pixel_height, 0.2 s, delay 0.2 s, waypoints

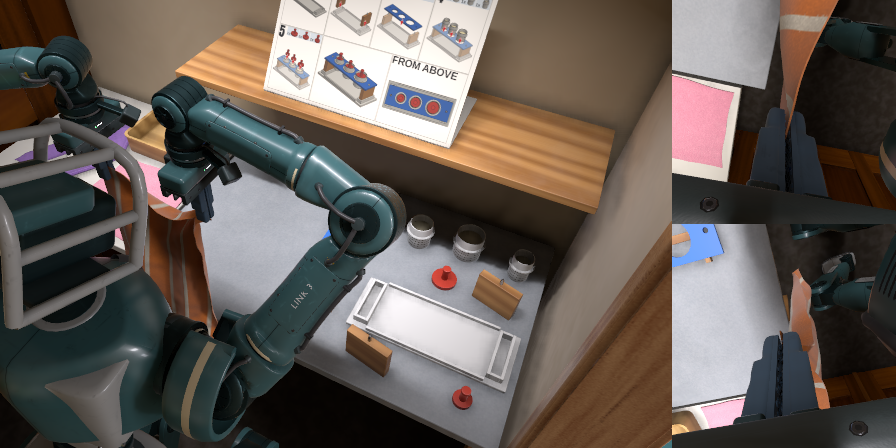R -200 629 603, 0 100 -1, -45 -1 -90, 2. L -388 626 697, 0 100 -1, -45 -1 -89, 2. Base. Camera 1012, 2 73 68, 100 -3 0

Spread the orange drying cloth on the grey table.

R204211383500500500499 L106169387500500500498 B500500500
